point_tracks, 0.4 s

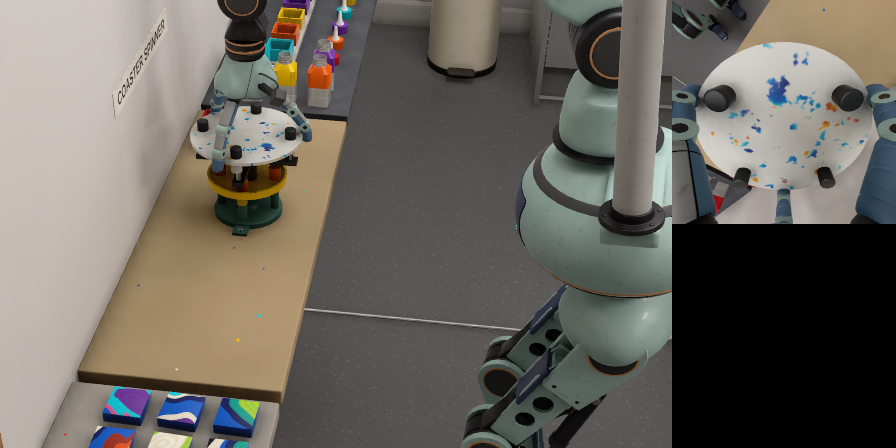R -140 -133 1762, -3 82 57, -99 4 -10, 142, tips 0 -94 139, 82 47 139, -82 47 139. Base. Camera 1840, 2 -82 -57
0: (244.6, 70.1, 1.693)
1: (297.2, 137.2, 1.770)
2: (193.9, 140.0, 1.753)
3: (0.000, -0.094, 0.139)
4: (0.082, 0.047, 0.139)
5: (-0.082, 0.047, 0.139)
base: (0.000, 0.000, 0.000)

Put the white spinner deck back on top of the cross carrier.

0: (245.0, 76.5, 1.699)
1: (297.4, 143.1, 1.776)
2: (194.5, 146.0, 1.759)
3: (0.000, -0.081, 0.145)
4: (0.063, 0.037, 0.148)
5: (-0.062, 0.036, 0.148)
